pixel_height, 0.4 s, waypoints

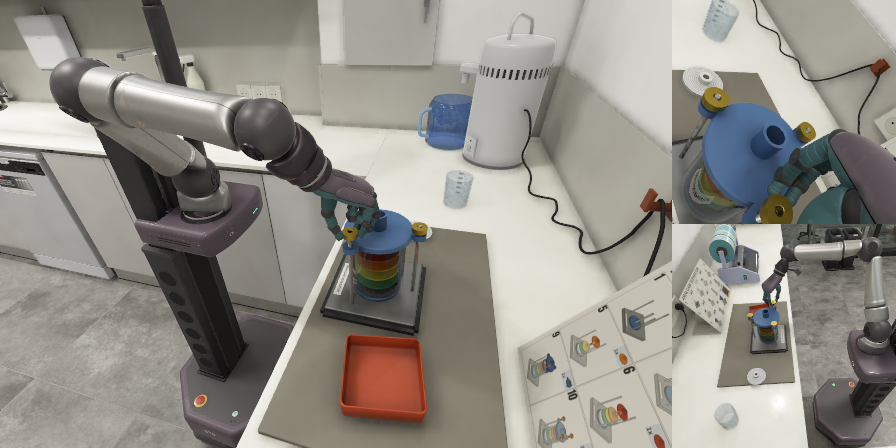R 9 347 476, 2 100 1, 94 -2 34, 21, tips 15 27 124, 24 63 126, 6 63 125, -10 43 56, -22 42 51. Base. Camera 567, -3 57 82, 100 5 0

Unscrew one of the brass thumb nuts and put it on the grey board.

R339211272500521500485t501513497i498493498m500494498r500499500l501500501 B500500500
